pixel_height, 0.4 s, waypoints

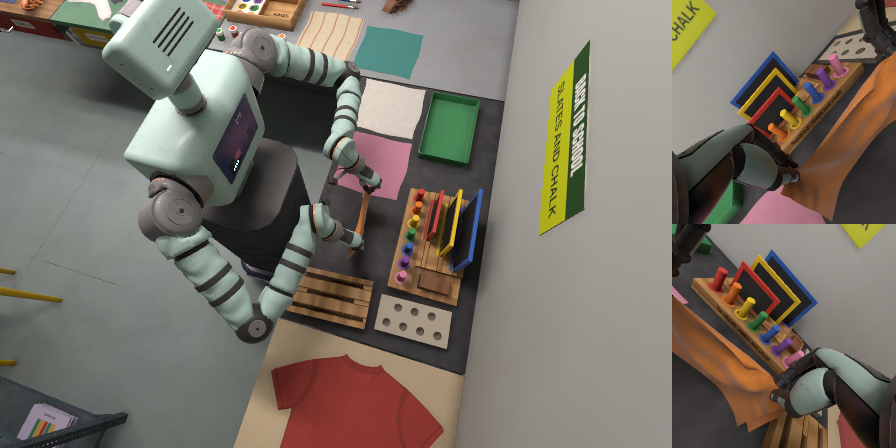R -6 922 281, 0 100 0, 95 0 -31, 0, tips 15 37 102, 17 50 105, 4 45 105. L 52 921 465, 0 100 0, -95 0 31, 0, tips 14 -33 105, 18 -41 105, 3 -38 103. Base. Camera 1049, -6 93 36, 100 6 0

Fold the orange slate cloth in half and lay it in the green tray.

R353242155499500501500t503530481i499476488m500486492 L371186155500500500500t505461475i496527483m501509494 B500500500
